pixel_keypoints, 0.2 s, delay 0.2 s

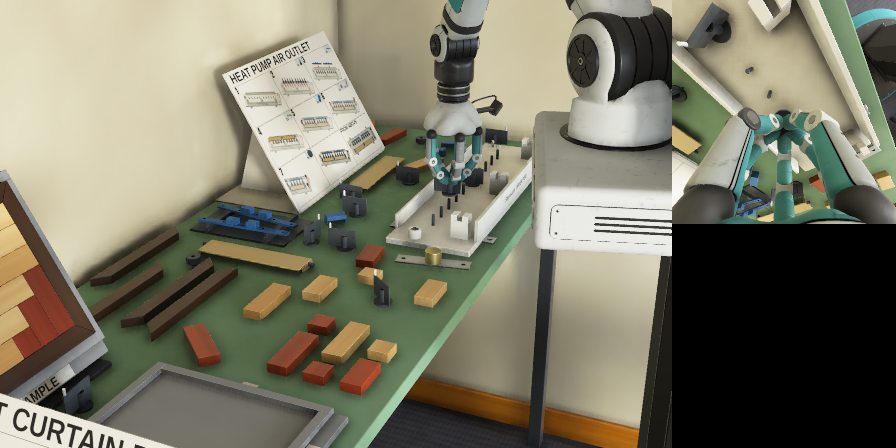R 218 -91 1736, 3 92 40, -44 37 -82, 10, tips 0 -13 145, 11 -5 145, 7 10 146, -7 11 145, -11 -5 145. Base. Camera 688, -3 -92 -40

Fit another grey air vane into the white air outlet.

R615335499615424498611431500t500501500i499502499m499497498r501498498l500501499 B500500500
